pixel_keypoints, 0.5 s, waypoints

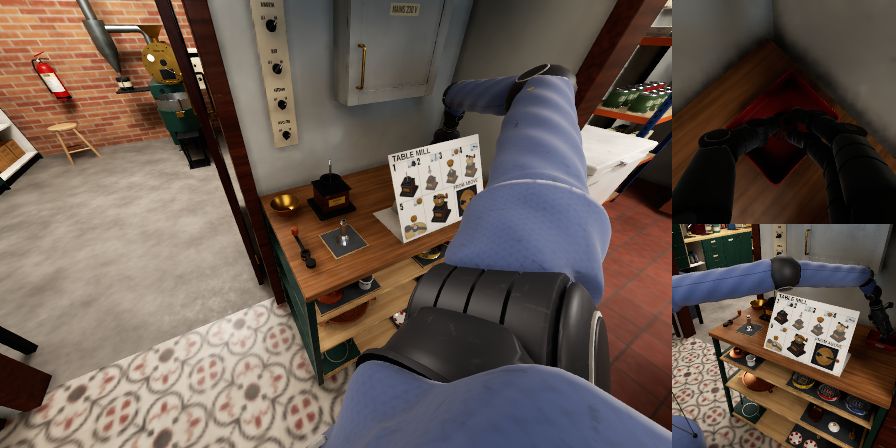R 535 -354 1196, 17 40 90, 94 22 -28, 11, tips 0 -18 176, 15 17 178, -15 14 177. Base. Head -46 40. Camera 577, 0 -76 -65

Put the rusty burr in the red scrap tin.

R608371502597396503607398500t500494500i500505500m500505500 B500500500
